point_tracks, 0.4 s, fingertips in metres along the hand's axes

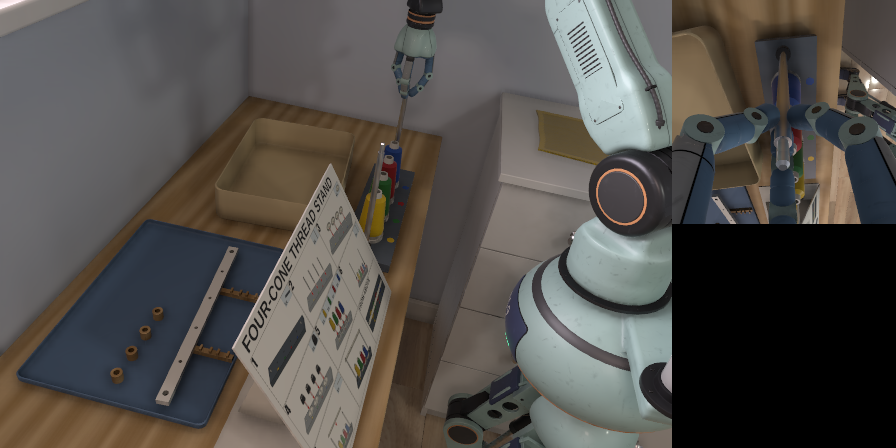R 165 -309 1246, -10 79 61, 64 52 -56, 8, tips 0 -12 146, 9 6 146, -12 5 147. Base. Camera 751, 10 -78 -61
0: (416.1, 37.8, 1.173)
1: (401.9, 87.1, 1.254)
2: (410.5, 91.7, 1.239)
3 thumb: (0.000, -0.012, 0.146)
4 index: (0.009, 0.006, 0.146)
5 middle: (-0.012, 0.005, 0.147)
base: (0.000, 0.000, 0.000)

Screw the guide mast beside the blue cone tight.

0: (416.0, 37.9, 1.173)
1: (398.4, 88.7, 1.245)
2: (413.9, 90.3, 1.247)
3 thumb: (0.000, -0.016, 0.146)
4 index: (0.013, 0.008, 0.146)
5 middle: (-0.015, 0.007, 0.147)
